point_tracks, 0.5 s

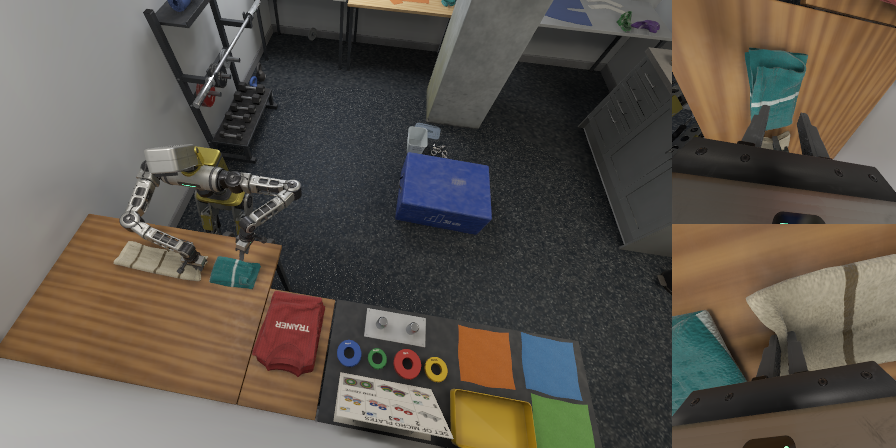R -749 243 1587, -11 56 82, -98 -20 1, 11. L -461 155 1458, -28 73 63, -24 58 -78, 40. Base. Camera 2361, 2 -48 -87
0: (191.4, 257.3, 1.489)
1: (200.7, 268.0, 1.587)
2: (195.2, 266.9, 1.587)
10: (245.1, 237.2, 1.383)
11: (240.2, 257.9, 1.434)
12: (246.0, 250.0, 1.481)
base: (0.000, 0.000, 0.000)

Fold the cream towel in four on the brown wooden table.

0: (189.4, 255.8, 1.476)
1: (198.4, 266.6, 1.575)
2: (193.8, 265.7, 1.575)
10: (245.1, 237.3, 1.383)
11: (240.2, 258.0, 1.434)
12: (246.0, 250.1, 1.481)
